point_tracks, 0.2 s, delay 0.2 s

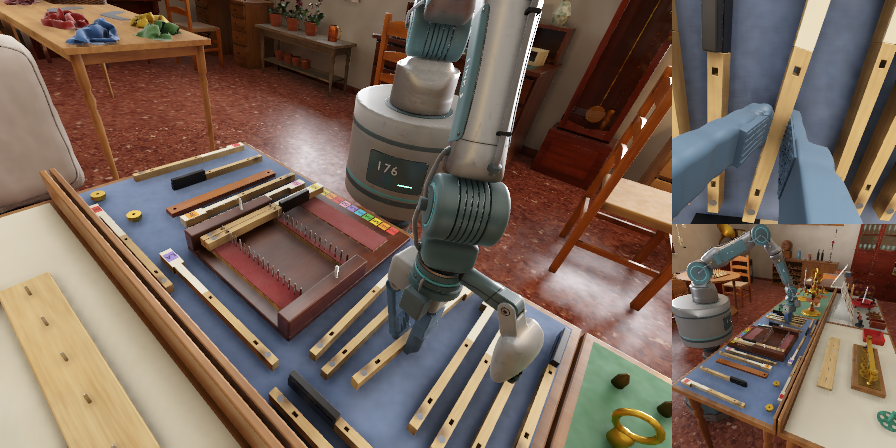R 116 181 524, -10 79 60, 65 51 -56, 12. Base. Camera 1196, 10 -79 -60
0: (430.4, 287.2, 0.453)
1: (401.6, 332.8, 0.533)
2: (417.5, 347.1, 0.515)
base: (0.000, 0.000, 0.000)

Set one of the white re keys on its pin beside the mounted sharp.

0: (400.8, 223.6, 0.442)
1: (379.3, 282.3, 0.520)
2: (389.1, 290.2, 0.509)
